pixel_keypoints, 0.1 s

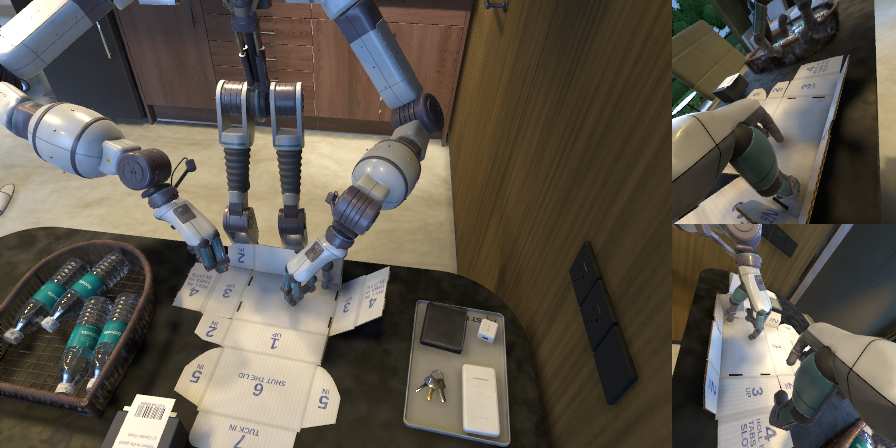R -284 92 1057, 10 79 60, 70 37 -61, 31, tips 24 22 135, 24 94 137, 8 54 93. L -65 161 1108, 0 71 70, 84 -38 39, 46, tips 21 -12 154, 21 -102 154, 8 -54 91. Base. Camera 910, 0 -72 -70

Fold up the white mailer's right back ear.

R352519469361575471376587475t500500500i500500500m500500500 L471557512486595513460615511t500500500i500497500m500500500 B500500500
